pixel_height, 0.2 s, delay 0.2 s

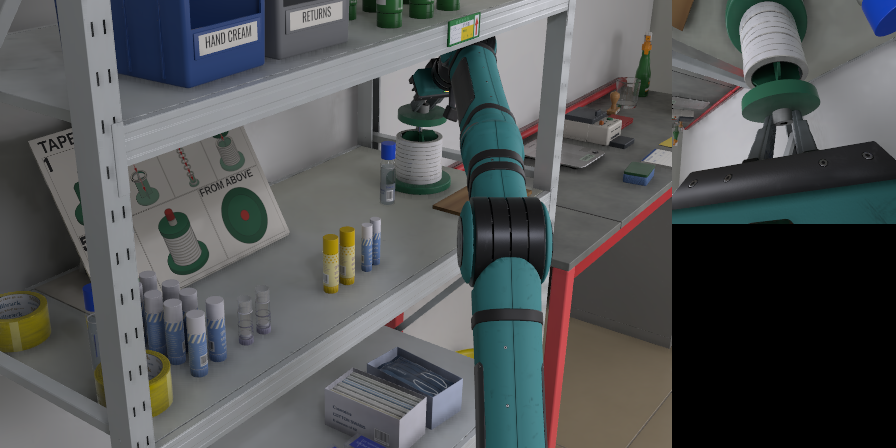R 174 538 1822, -28 65 70, -93 0 -37, 25. Base. Camera 715, 0 40 92, 100 0 0

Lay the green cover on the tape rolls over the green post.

R420102175493500497489 B500500500
